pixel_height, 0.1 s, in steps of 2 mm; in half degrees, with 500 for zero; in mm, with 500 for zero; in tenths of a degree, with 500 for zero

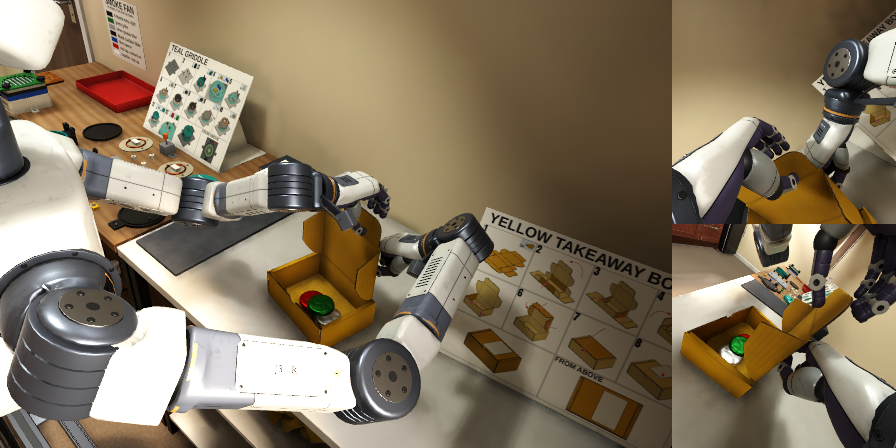R 143 671 744, -12 98 12, -70 -18 70, 0, tips 32 78 94, 29 110 122, 5 40 64, -10 38 59, -22 38 55. L 100 537 753, 33 90 29, -68 44 -59, 36, tips 15 -22 124, 21 -72 125, 4 -73 125, -12 -73 122, -28 -75 109. Base. Camera 1575, 4 59 81, 100 -6 0

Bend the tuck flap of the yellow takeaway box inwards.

R385278452500500500501t501500500i500500500m500500500r500500500l500500500 L370220519500500500498t500498500i500502500m500502500r500503500l500503500 B500500500
